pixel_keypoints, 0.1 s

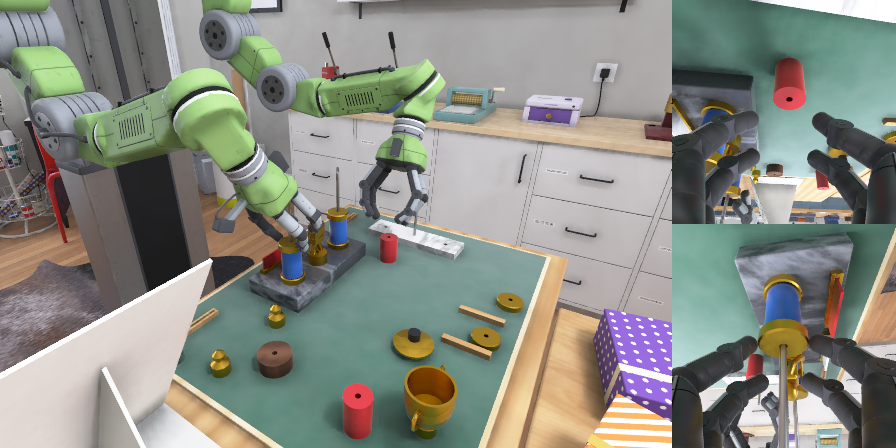R -66 13 649, 35 58 74, -77 -28 57, 42, tips 18 -29 147, 18 29 147, -18 23 146, -18 -22 146. L 97 -18 748, -24 97 0, 87 21 -45, 43, tips 18 30 146, 18 -29 146, -18 -29 146, -18 29 146. Base. Camera 424, -1 -90 -45

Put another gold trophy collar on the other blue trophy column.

R424435495475516491444497500t500493500i500507500m500511501r500489501 L564405500568502494533491495t500501500i500498500m500497500r500502500 B500500500
